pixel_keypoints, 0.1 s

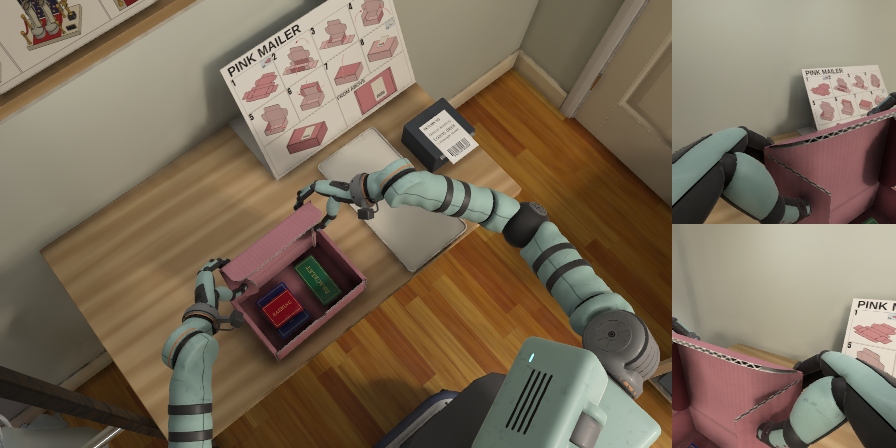R -53 -10 1275, -52 70 49, -73 -66 18, 33, tips 12 16 105, 18 62 106, 3 61 105. L -188 98 1233, 54 -15 83, 57 79 -23, 33, tips 12 -16 105, 18 -61 105, 4 -61 105. Base. Camera 2222, 0 -37 -93

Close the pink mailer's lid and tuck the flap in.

R504422500481503501463478500t503501500i500500500m500500500 L353599500406592501393561500t503499500i500499500m500500500 B500500500
